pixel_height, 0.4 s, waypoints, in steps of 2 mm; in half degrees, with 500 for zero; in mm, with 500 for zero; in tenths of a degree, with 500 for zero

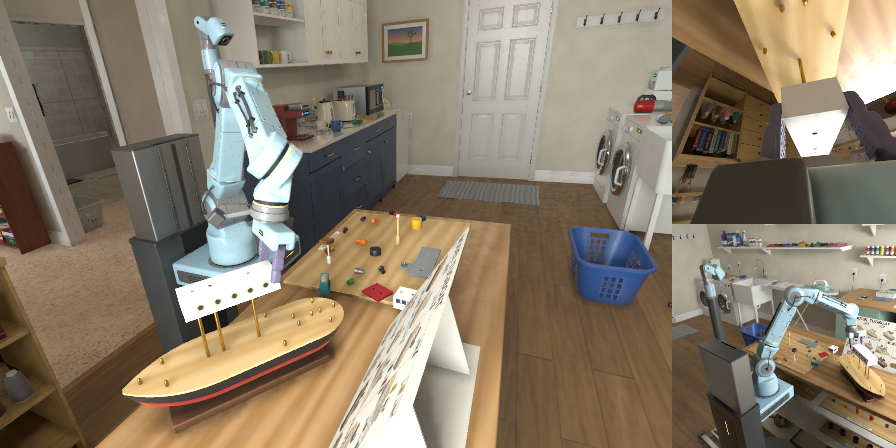R -156 330 620, -21 97 -13, 51 0 -86, 53. Base. Camera 1390, -2 39 92, 100 6 0

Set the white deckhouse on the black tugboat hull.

R264268524500500500490 B500500500
